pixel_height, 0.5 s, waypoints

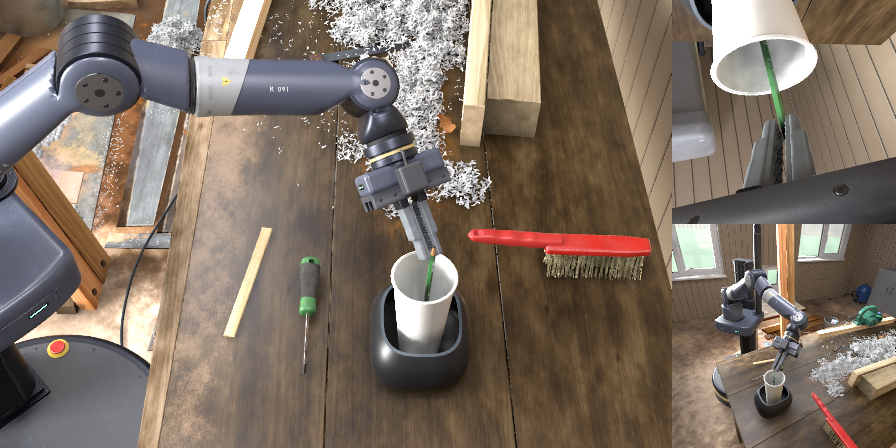R 96 928 732, 34 64 -69, 89 1 45, 6. Camera 1165, -2 77 64, 100 3 0

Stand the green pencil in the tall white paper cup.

R426258215500500500494
